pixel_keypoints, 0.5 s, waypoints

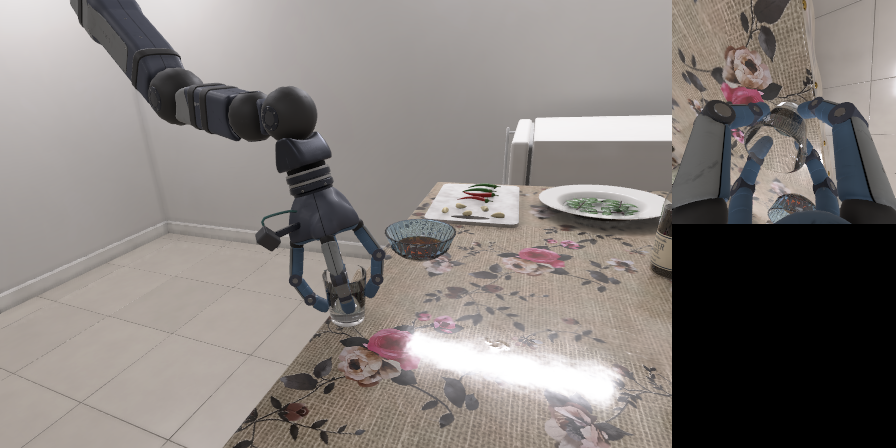R 13 97 557, 29 94 15, -4 -15 99, 49, tips 0 -34 146, 32 0 147, 0 32 146, -32 0 146. Camera 334, -7 -93 -35

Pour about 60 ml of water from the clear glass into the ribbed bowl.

R484491506510623522507603495t500511497i483501494m500486495r516497494
